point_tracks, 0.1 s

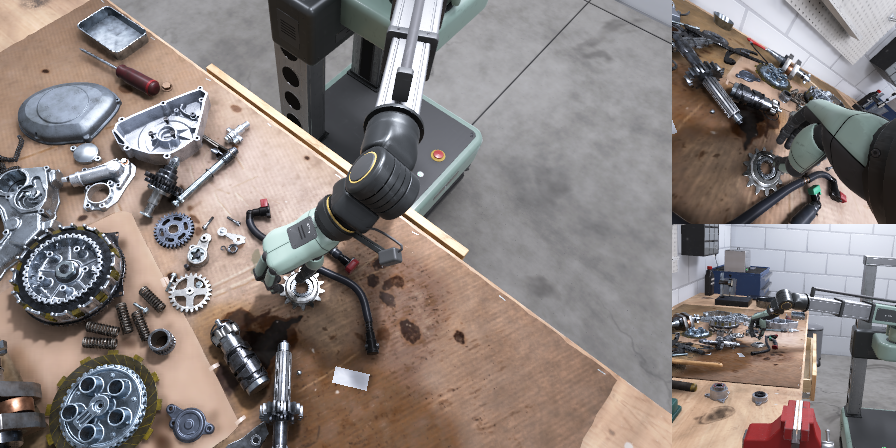R -71 85 735, -15 50 85, -94 20 -28, 20, tips 15 30 124, 23 64 125, 6 65 125, -10 40 66. Camera 1535, 3 -47 -88
0: (294.2, 242.3, 0.632)
1: (300.7, 275.8, 0.740)
2: (275.7, 281.8, 0.729)
3: (0.015, 0.030, 0.124)
4: (0.023, 0.064, 0.125)
5: (0.006, 0.065, 0.125)
6: (-0.010, 0.040, 0.066)

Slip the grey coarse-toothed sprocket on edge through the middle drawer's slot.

0: (293.3, 251.9, 0.648)
1: (299.9, 283.5, 0.755)
2: (275.1, 289.5, 0.744)
3: (0.015, 0.029, 0.124)
